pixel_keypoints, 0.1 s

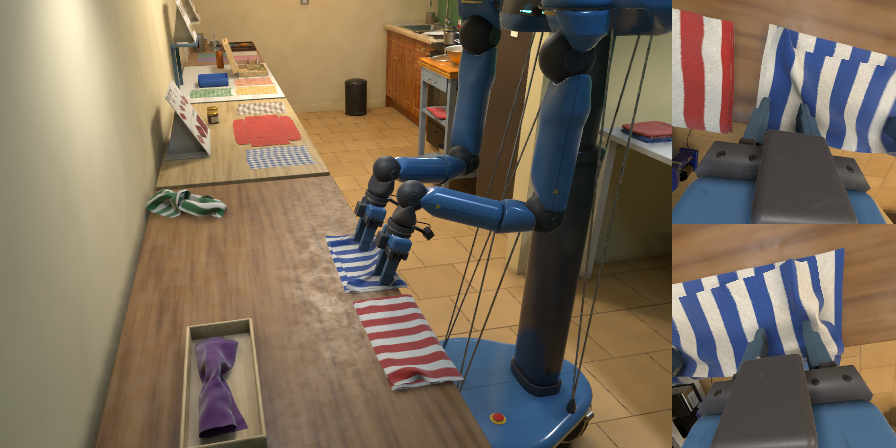R 73 51 1597, -29 89 35, -20 -41 89, 50. L 118 131 1421, -29 89 35, -20 -41 89, 40. Base. Camera 1540, -2 -91 -42

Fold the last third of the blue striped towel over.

R539470499529534499523518499 L562515498543568500550588495
